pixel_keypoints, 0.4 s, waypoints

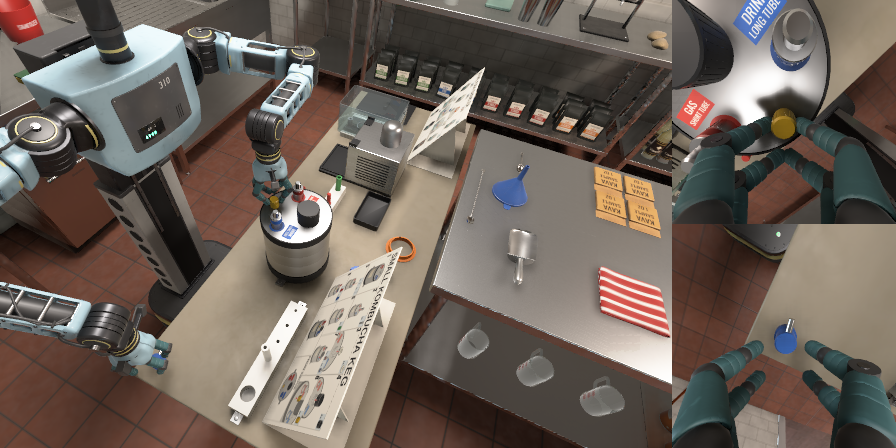R -436 323 786, -7 62 78, 100 -1 9, 42, tips 19 -29 131, 19 29 131, -19 29 131, -19 -29 131. L -172 -78 918, -7 62 78, -96 18 -23, 18, tips 18 17 130, 19 -17 130, -19 -4 126, -19 6 127. Base. Camera 1682, 7 -63 -78

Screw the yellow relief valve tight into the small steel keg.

R292678500298706500329704500t500500500i500500500m500500500r500500500 L441409498440455508446461489t500483493i500528485m500514492r500485492 B500500500
